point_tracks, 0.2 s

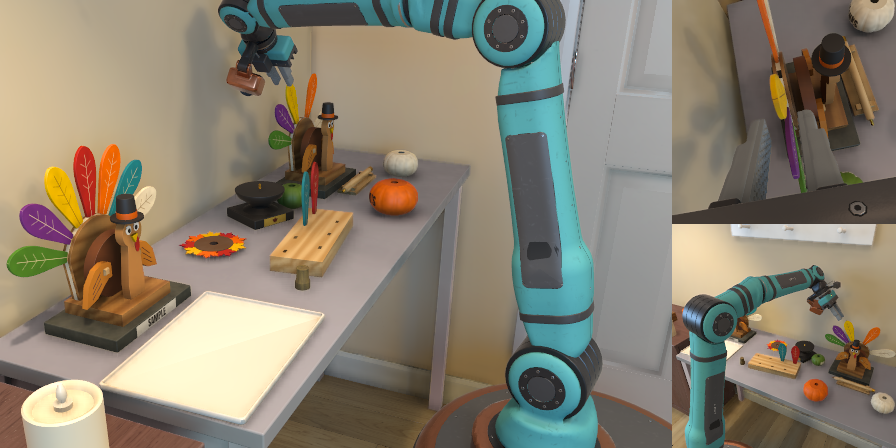R -118 -321 1566, 27 46 85, 91 16 -37, 22. Base. Camera 556, 2 -93 -37
0: (262.5, 41.3, 1.464)
1: (273.2, 77.3, 1.574)
2: (290.1, 78.9, 1.558)
base: (0.000, 0.000, 0.000)

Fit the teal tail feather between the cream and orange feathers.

0: (260.2, 40.0, 1.404)
1: (271.8, 80.8, 1.509)
2: (289.2, 82.2, 1.492)
